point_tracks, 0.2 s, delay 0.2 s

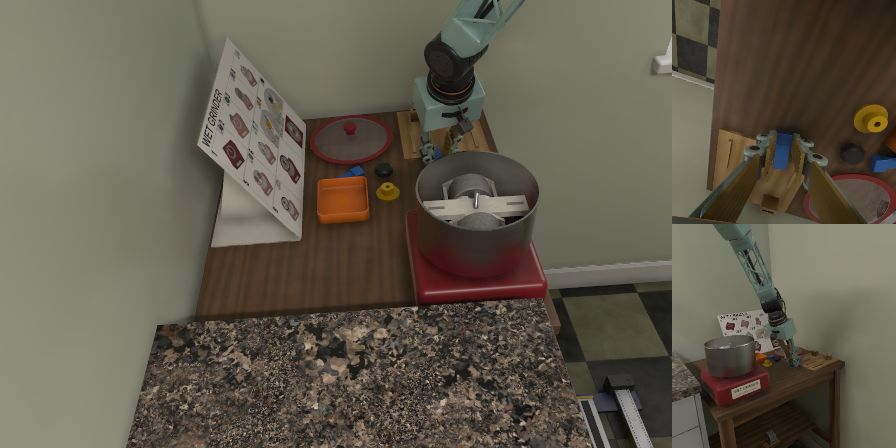R 234 -156 1319, 6 45 89, -97 23 -5, 29. Camera 850, -10 -72 -69
0: (442.6, 123.2, 1.213)
1: (447.6, 152.6, 1.320)
2: (427.1, 157.5, 1.318)

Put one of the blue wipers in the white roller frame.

0: (462.0, 112.6, 1.188)
1: (460.9, 146.3, 1.294)
2: (446.6, 151.5, 1.288)
